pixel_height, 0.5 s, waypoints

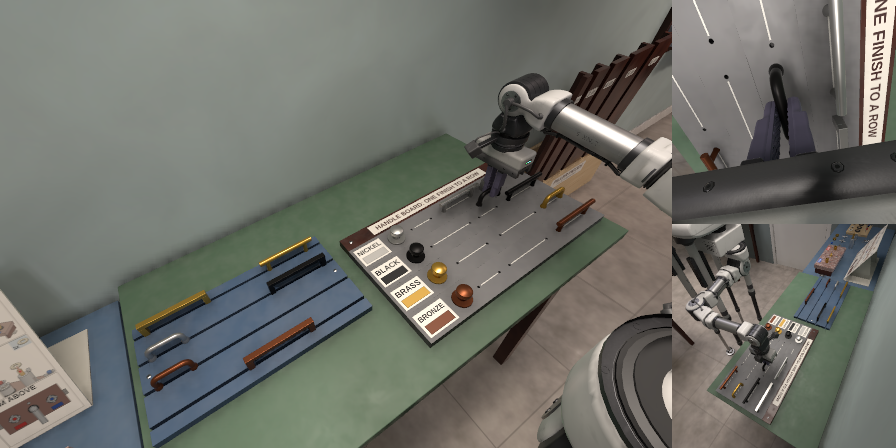R 322 513 590, -1 100 0, -54 0 84, 10. Base. Camera 613, -6 71 70, 100 8 0

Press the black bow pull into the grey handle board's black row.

R491196071500500500491 B500500500
